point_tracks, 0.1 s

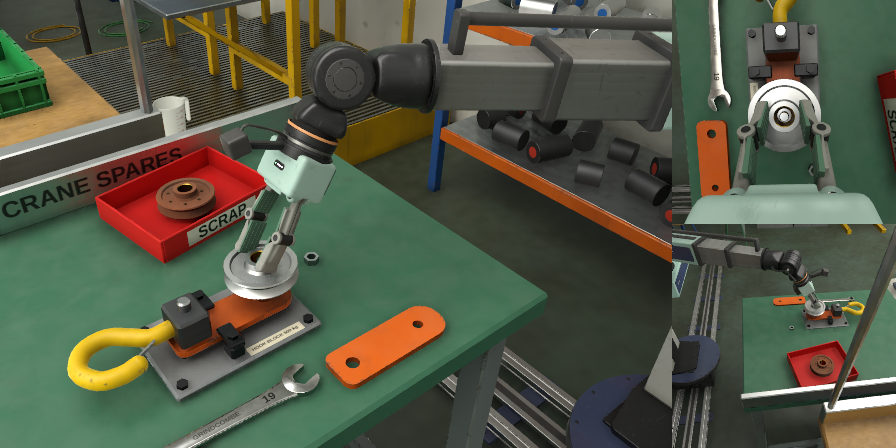R -93 32 766, -42 87 24, -60 -47 65, 34. Base. Camera 581, 0 -81 -59
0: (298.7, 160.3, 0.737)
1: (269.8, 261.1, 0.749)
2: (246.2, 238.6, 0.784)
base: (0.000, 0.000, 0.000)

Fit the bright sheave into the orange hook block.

0: (299.8, 163.1, 0.740)
1: (268.7, 261.3, 0.755)
2: (249.4, 242.8, 0.784)
